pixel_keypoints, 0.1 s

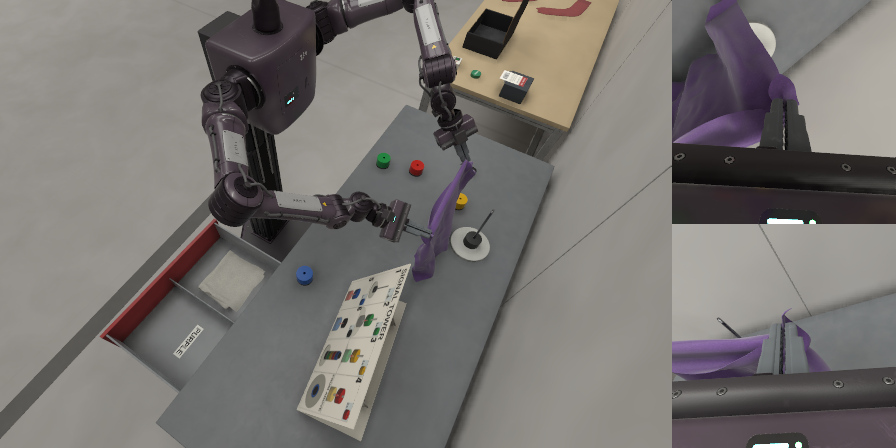R 254 26 1023, 93 35 13, -34 93 -11, 3. L 396 -202 1111, 49 70 53, 86 -47 -18, 2. Base. Camera 1937, 3 -53 -85

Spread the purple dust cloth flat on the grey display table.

R540501533578511540576527536 L603362540618405539609411540 B500500500
